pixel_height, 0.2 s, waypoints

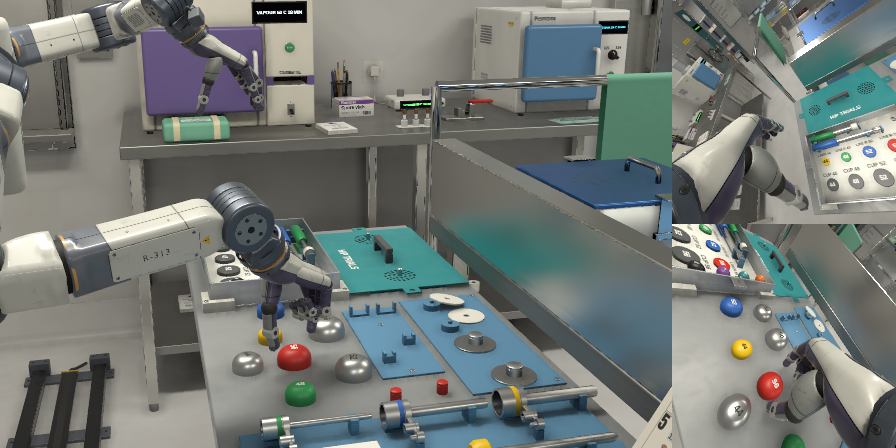R -63 478 1055, 0 100 0, 67 0 75, 38, tips 15 10 124, 15 84 125, 6 43 74, -10 40 66, -22 39 60. L -203 232 1551, 0 100 0, -88 0 -47, 96, tips 15 12 123, 21 -106 124, 4 -106 125, -13 -107 122, -28 -104 102. Base. Camera 526, 0 29 96, 100 1 0

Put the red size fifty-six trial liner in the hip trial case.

R293344029500500500499t501500500i500501500m500500500r500501499l500500500 L229105293 B500500500
